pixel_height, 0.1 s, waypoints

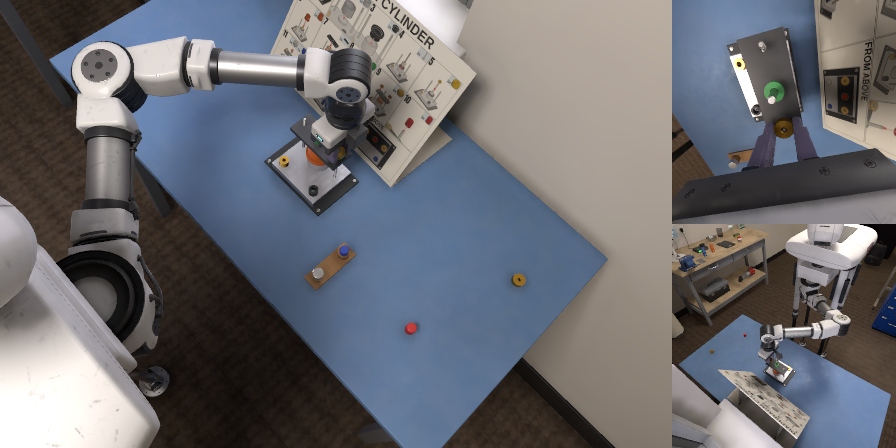R 76 891 525, 1 100 0, 73 0 69, 24. Base. Camera 1021, 7 92 39, 100 -8 0

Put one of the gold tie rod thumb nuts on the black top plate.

R338151127501512500495 B500500500
